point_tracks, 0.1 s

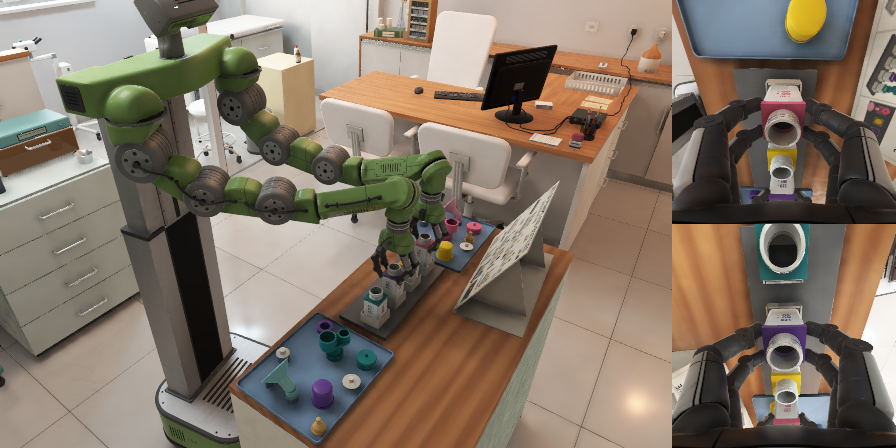R 159 136 1325, 0 84 54, -81 -32 50, 41, tips 18 -28 146, 18 29 147, -18 29 147, -18 -28 146. L 266 56 1447, 0 84 54, 80 32 -50, 41, tips 19 27 146, 18 -30 146, -18 -29 146, -18 28 146. Base. Camera 952, -1 -84 -55
0: (396.0, 236.4, 1.260)
1: (402.9, 276.7, 1.310)
2: (383.6, 268.6, 1.340)
3: (0.018, -0.028, 0.146)
4: (0.018, 0.029, 0.147)
5: (-0.018, 0.029, 0.147)
6: (-0.018, -0.028, 0.146)
10: (427.9, 207.4, 1.381)
11: (432.9, 245.3, 1.432)
12: (414.7, 238.3, 1.462)
13: (0.019, 0.027, 0.146)
14: (0.018, -0.030, 0.146)
15: (-0.018, -0.029, 0.146)
16: (-0.018, 0.028, 0.146)
base: (0.000, 0.000, 0.000)

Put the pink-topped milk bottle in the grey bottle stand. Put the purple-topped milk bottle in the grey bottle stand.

0: (395.4, 241.2, 1.268)
1: (400.0, 280.1, 1.322)
2: (385.5, 273.9, 1.344)
3: (0.018, 0.006, 0.130)
4: (0.018, -0.019, 0.120)
5: (-0.018, -0.019, 0.120)
6: (-0.018, 0.019, 0.120)
10: (427.3, 211.9, 1.390)
11: (430.1, 248.5, 1.444)
12: (416.5, 243.3, 1.467)
13: (0.019, -0.007, 0.130)
14: (0.018, 0.019, 0.120)
15: (-0.018, 0.019, 0.120)
16: (-0.018, -0.018, 0.121)
